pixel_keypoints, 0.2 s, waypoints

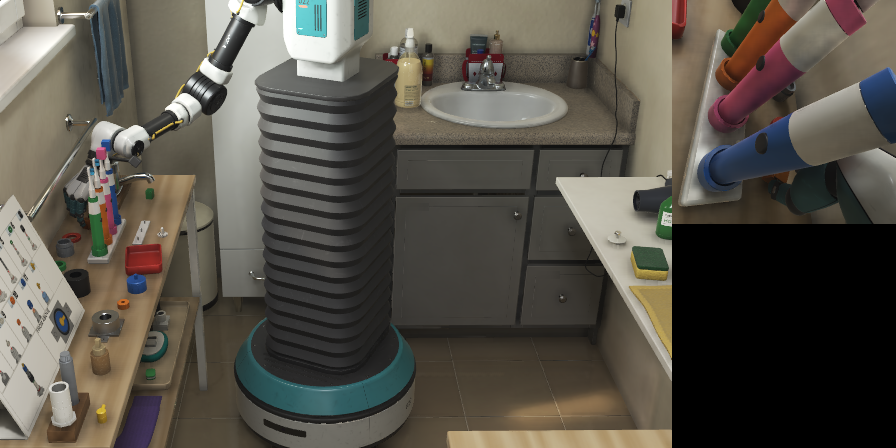R -644 -10 2307, -13 85 50, -47 39 -79, 5, tips 15 32 124, 16 60 126, 6 44 73, -10 40 64, -21 39 58. Base. Camera 1040, 0 -90 -44

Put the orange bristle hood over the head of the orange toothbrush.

R251432500254491499249494501t501512496i501489496m500500498r500500497l501500497 B500500500
